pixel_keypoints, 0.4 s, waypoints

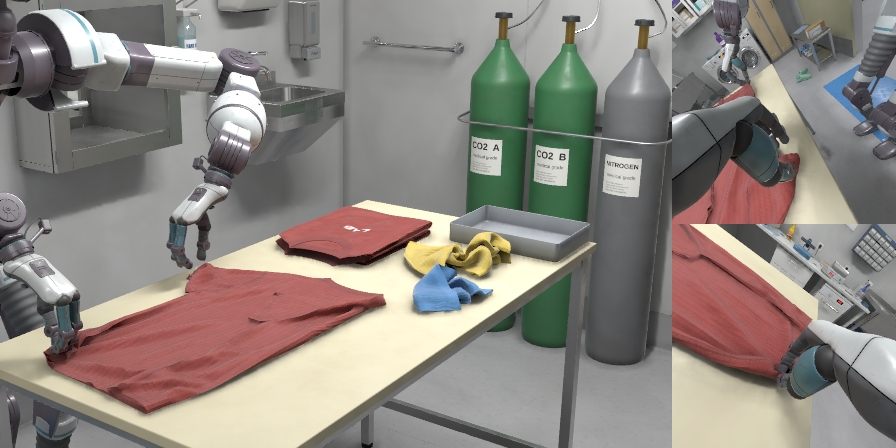R -515 218 1779, 0 96 29, 81 17 -57, 0, tips 22 54 151, 30 72 154, 5 68 153. L -328 74 2185, 0 95 30, 57 -25 79, 38, tips 21 -29 153, 30 -87 154, 6 -87 154. Base. Camera 764, 0 -96 -29

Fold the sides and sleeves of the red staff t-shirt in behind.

R219583500t502517492i499483493m501494497 L354480501366549503347561500t500500500i500500500m500500500
